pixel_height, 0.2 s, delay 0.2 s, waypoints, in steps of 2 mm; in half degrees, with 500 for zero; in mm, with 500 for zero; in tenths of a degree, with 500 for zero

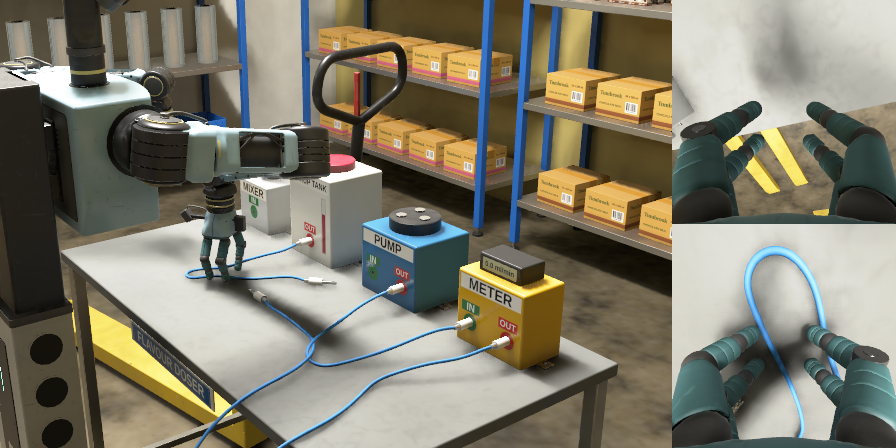R -242 747 1764, 0 100 0, 33 0 95, 41, tips 19 -29 131, 19 28 131, -19 29 131, -19 -29 131. L -399 616 1990, 0 100 0, -93 0 -36, 40, tips 19 28 131, 19 -28 131, -19 -28 131, -19 28 131. Base. Camera 1568, 0 34 94, 100 1 0

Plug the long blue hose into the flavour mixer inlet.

R222256424500500500499t500500500i500500500m500500500r500500500 L164178476501499500500t500500500i500500500m500500500r500500500 B500500500
